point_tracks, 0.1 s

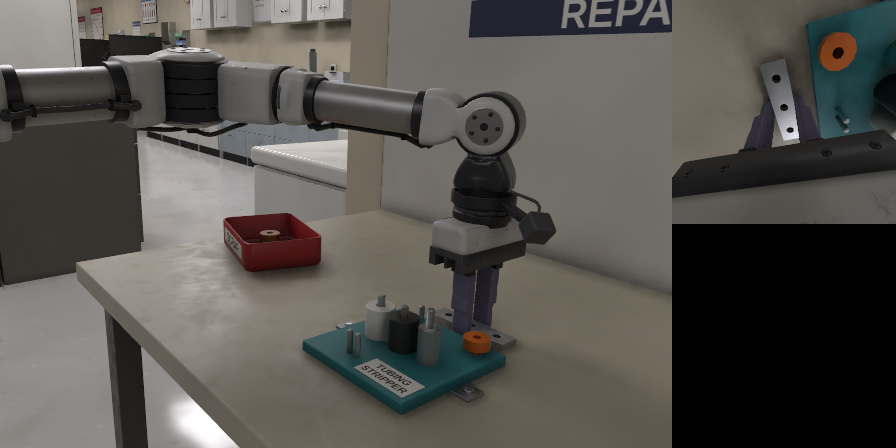R 157 110 670, -2 96 27, -79 15 -60, 25. Camera 292, 2 -96 -26
0: (480.7, 218.0, 0.638)
1: (484.0, 313.9, 0.683)
2: (458.4, 323.6, 0.656)

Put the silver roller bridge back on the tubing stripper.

0: (481.6, 207.3, 0.635)
1: (477.9, 307.0, 0.672)
2: (466.6, 311.1, 0.661)
